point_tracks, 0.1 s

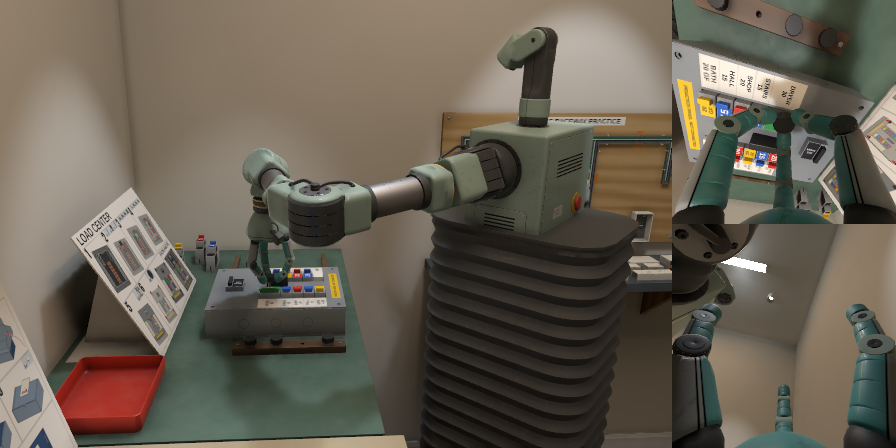R 428 -192 1566, -9 -91 -40, -39 -34 86, 142, tips 0 -82 147, 71 41 147, -71 41 147. L -147 114 1277, 0 96 29, -64 22 -74, 19, tips 0 18 146, 16 -9 145, -15 -9 145. Base. Camera 604, 1 -96 -29
0: (492.3, 193.3, 1.614)
1: (512.9, 159.2, 1.497)
2: (475.3, 145.3, 1.636)
3: (0.000, -0.082, 0.147)
4: (0.071, 0.041, 0.147)
5: (-0.071, 0.041, 0.147)
10: (266.5, 222.6, 1.242)
11: (261.8, 277.3, 1.262)
12: (274.7, 272.2, 1.292)
13: (0.000, 0.018, 0.146)
14: (0.016, -0.009, 0.145)
15: (-0.015, -0.009, 0.145)
base: (0.000, 0.000, 0.000)

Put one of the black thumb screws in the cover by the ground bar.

0: (492.6, 193.3, 1.614)
1: (513.2, 159.2, 1.497)
2: (475.6, 145.3, 1.635)
10: (250.2, 214.8, 1.299)
11: (250.9, 266.8, 1.322)
12: (253.0, 263.0, 1.345)
13: (0.000, 0.004, 0.139)
14: (-0.003, 0.002, 0.135)
15: (0.003, 0.002, 0.135)
